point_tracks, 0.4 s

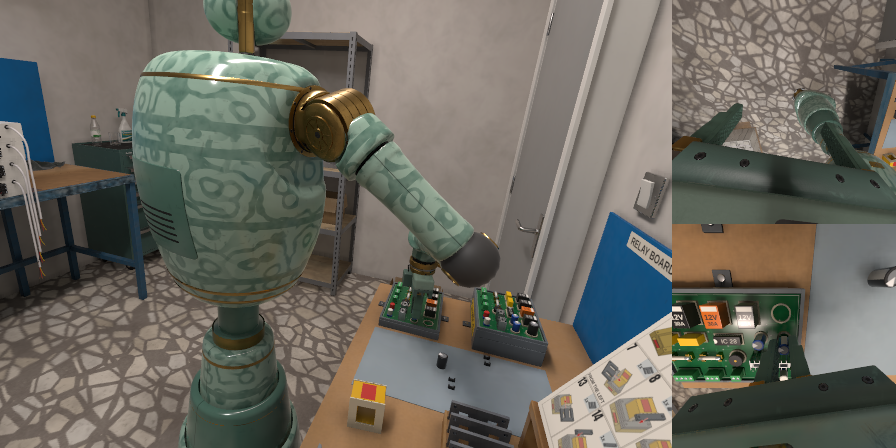R 211 232 938, -7 95 32, -10 31 -95, 14. L -314 -330 1270, -7 95 31, 77 25 -59, 110. Base. Camera 554, 7 -95 -32
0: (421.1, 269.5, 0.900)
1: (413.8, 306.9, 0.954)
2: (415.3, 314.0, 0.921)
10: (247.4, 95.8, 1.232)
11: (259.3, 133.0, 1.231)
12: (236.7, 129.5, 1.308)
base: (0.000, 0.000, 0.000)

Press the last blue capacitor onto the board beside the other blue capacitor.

0: (420.8, 272.2, 0.902)
1: (414.0, 310.8, 0.950)
2: (414.9, 314.9, 0.931)
10: (247.4, 95.8, 1.232)
11: (259.4, 133.0, 1.231)
12: (236.8, 129.5, 1.308)
